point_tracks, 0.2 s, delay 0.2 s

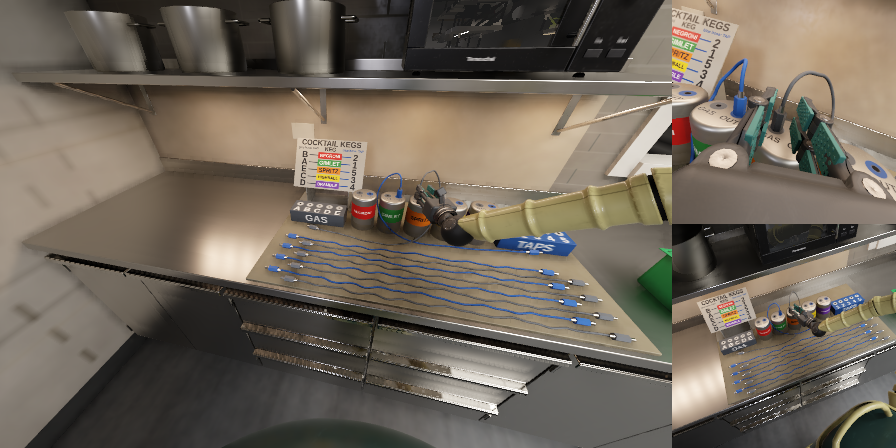R 320 -113 814, -8 -57 81, 100 -1 9, 29. Base. Camera 603, 0 -80 -60
0: (438.3, 209.2, 0.717)
1: (416.6, 191.9, 0.812)
2: (429.6, 191.9, 0.817)
base: (0.000, 0.000, 0.000)

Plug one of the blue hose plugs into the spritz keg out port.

0: (446.5, 204.2, 0.630)
1: (422.0, 191.1, 0.737)
2: (435.9, 194.0, 0.742)
base: (0.000, 0.000, 0.001)
